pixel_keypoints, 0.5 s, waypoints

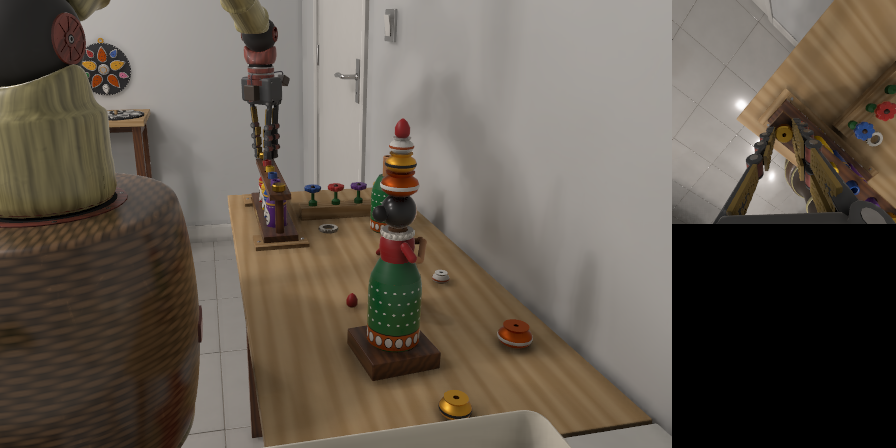R -180 -185 1446, 0 94 33, 83 18 -52, 26. Camera 450, 1 -94 -34

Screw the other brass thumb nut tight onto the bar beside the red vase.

R426317501429387498427391502
